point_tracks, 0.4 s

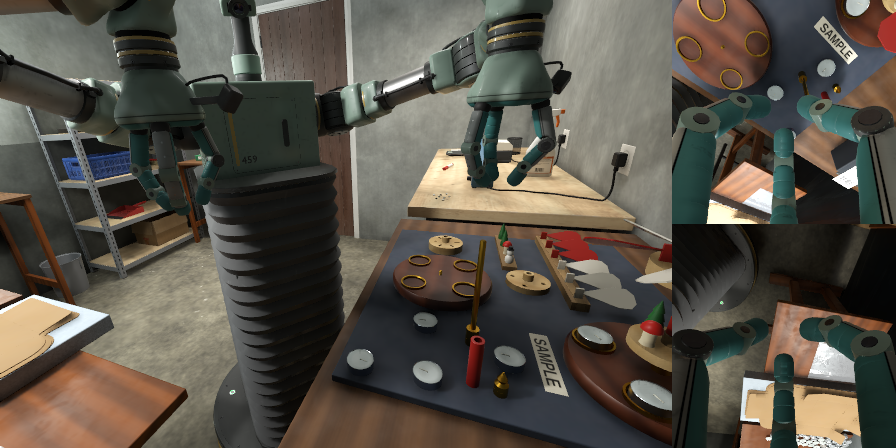R -198 -32 391, 6 94 35, -64 30 -70, 30, tips 0 -23 146, 20 12 147, -19 11 147. L 225 -70 420, 6 94 35, 76 18 -62, 26, tips 0 21 147, 18 -10 146, -18 -11 147. Base. Camera 352, -6 -94 -35
0: (158.2, 98.4, 0.349)
1: (201.0, 193.6, 0.408)
2: (162.8, 203.0, 0.373)
3: (0.000, -0.023, 0.146)
4: (0.020, 0.012, 0.147)
5: (-0.019, 0.011, 0.147)
10: (508.2, 78.5, 0.378)
11: (514.6, 174.5, 0.406)
12: (478.8, 171.9, 0.434)
13: (0.000, 0.021, 0.147)
14: (0.018, -0.010, 0.146)
15: (-0.018, -0.011, 0.147)
base: (0.000, 0.000, 0.000)

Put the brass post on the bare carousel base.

0: (158.6, 98.3, 0.349)
1: (201.4, 193.6, 0.408)
2: (162.9, 203.0, 0.373)
5: (-0.020, 0.012, 0.147)
10: (508.5, 78.6, 0.378)
11: (515.1, 174.6, 0.406)
12: (479.0, 172.0, 0.435)
14: (0.018, -0.011, 0.147)
base: (0.013, 0.003, -0.124)
